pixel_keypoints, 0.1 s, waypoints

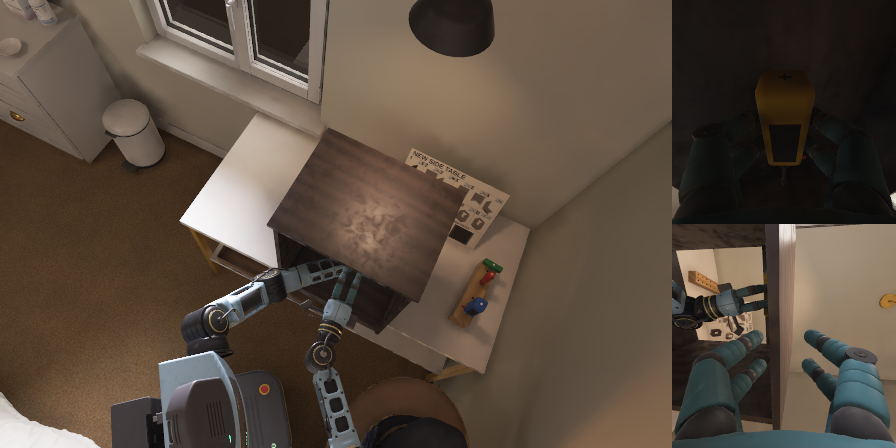R 37 145 1155, 34 -79 51, 12 -50 -85, 42, tips 18 -29 131, 19 29 131, -19 29 131, -19 -29 131. L 71 -32 1309, 0 -69 -73, 39 -67 63, 34, tips 19 25 130, 19 -25 130, -19 -24 130, -19 26 131. Base. Camera 2448, 8 -40 -91

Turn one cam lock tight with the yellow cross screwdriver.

R497641507511589510515573504t500500500i500501500m500500500r500500500 L521523498525476496520490502t500460478i499553459m499552458r499446458 B500500500
